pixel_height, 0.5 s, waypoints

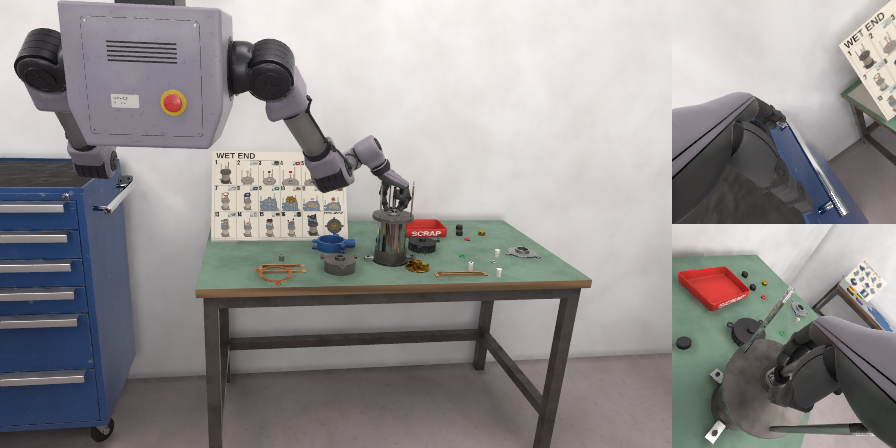R 208 464 1681, 0 100 0, 95 0 32, 34, tips 15 23 125, 23 72 125, 5 72 126, -12 41 60, -27 39 54. L -677 240 1660, 0 100 0, 6 0 -100, 96, tips 15 12 123, 26 -105 124, 5 -106 125, -16 -106 122, -40 -102 103. Base. Camera 653, 1 30 95, 100 -4 0

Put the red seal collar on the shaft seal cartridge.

R395169313500500500499t500500500i500498500m500499499r500499505l500498505 L115127413t500500500i500500500m500500500
